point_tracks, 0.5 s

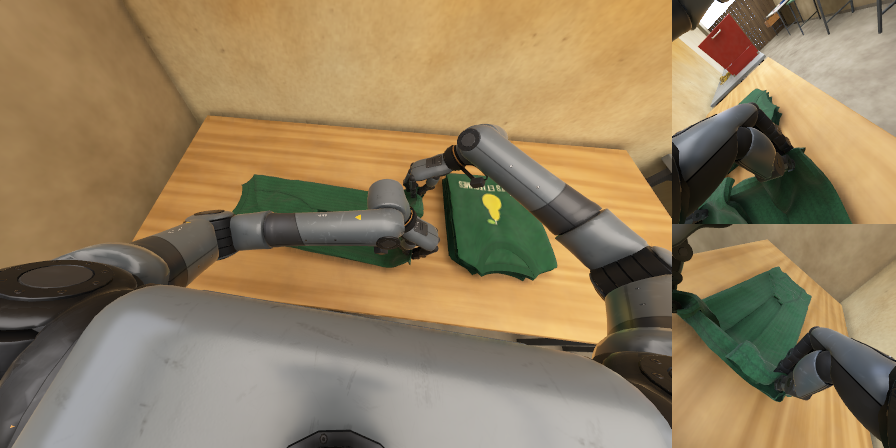R 247 -97 689, 5 48 87, -98 -16 14, 1, tips 15 38 124, 24 53 126, 6 57 126, -13 48 121. L 206 78 598, 4 48 88, -98 -16 12, 3, tips 15 -31 124, 24 -50 125, 6 -52 126, -13 -49 121. Base. Head 9 62. Camera 671, 0 -47 -88
0: (427.3, 163.6, 0.584)
1: (418.6, 192.0, 0.688)
2: (411.7, 191.0, 0.691)
3: (0.015, 0.038, 0.124)
4: (0.024, 0.053, 0.126)
5: (0.006, 0.057, 0.126)
6: (-0.013, 0.048, 0.121)
10: (426.8, 232.4, 0.493)
11: (407.8, 251.5, 0.600)
12: (416.7, 253.0, 0.597)
13: (0.015, -0.031, 0.124)
14: (0.024, -0.050, 0.125)
15: (0.006, -0.052, 0.126)
16: (-0.013, -0.049, 0.121)
base: (0.000, 0.000, 0.000)
head: (0.156, 1.083)

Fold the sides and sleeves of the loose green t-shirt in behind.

0: (416.8, 150.2, 0.555)
1: (409.7, 181.9, 0.658)
2: (402.8, 181.1, 0.661)
3: (0.023, 0.080, 0.101)
4: (0.022, 0.026, 0.112)
5: (0.006, 0.040, 0.118)
6: (-0.012, 0.047, 0.121)
10: (413.5, 220.0, 0.464)
11: (397.4, 242.8, 0.570)
12: (405.4, 244.1, 0.568)
13: (0.023, -0.075, 0.102)
14: (0.022, -0.024, 0.111)
15: (0.006, -0.036, 0.117)
16: (-0.012, -0.048, 0.121)
